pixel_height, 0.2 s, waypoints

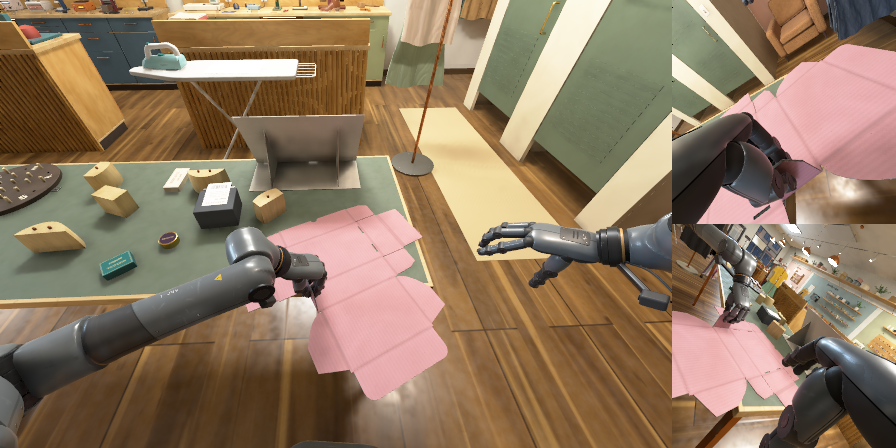R 353 443 317, -28 94 18, -79 -34 51, 96, tips 17 -13 122, 29 106 123, 6 107 125, -18 107 121. L -60 576 331, -1 100 0, -90 -1 -43, 0, tips 17 -39 123, 24 -53 125, 6 -53 124, -13 -52 121. Base. Head 3 46. Camera 626, 0 72 70, 100 0 0

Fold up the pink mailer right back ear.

R509263184t499500500i500500500m500500500r500500500 L317294051501480500500t504473487i499517492m500507497r500506497 B500500500
